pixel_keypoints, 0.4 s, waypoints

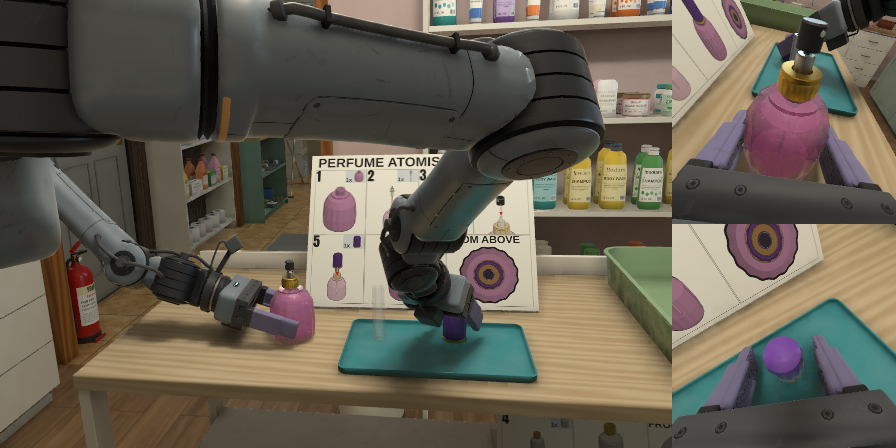R 188 146 945, 44 47 76, 83 10 -55, 62. L -68 155 981, 95 30 -4, -12 25 -96, 75. Base. Camera 420, -4 -97 -24

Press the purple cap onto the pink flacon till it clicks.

R593591500604631489629638511 L390606500453654505462624495 B500500500
